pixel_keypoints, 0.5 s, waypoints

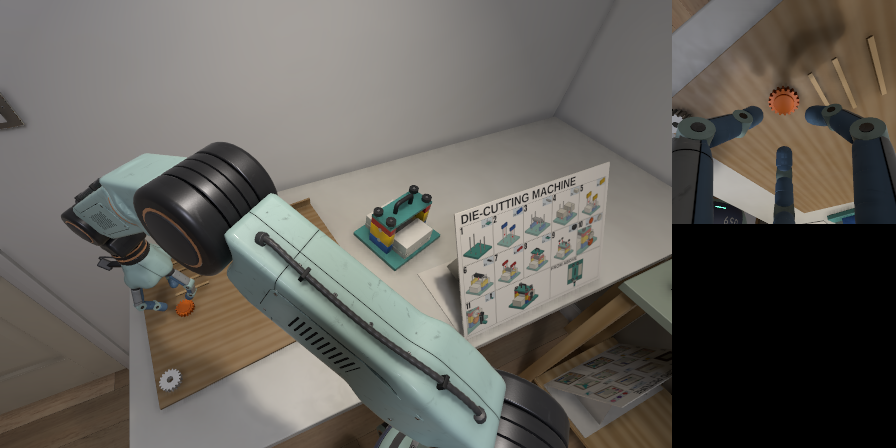R -357 155 728, 14 67 73, 57 -65 49, 48, tips 0 -32 146, 28 16 146, -28 16 146. Base. Head -39 48. Camera 722, 0 -67 -74

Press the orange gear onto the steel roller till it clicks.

R320576556335638548360601550t500500500i500500500m500500500 B500500500 E501500
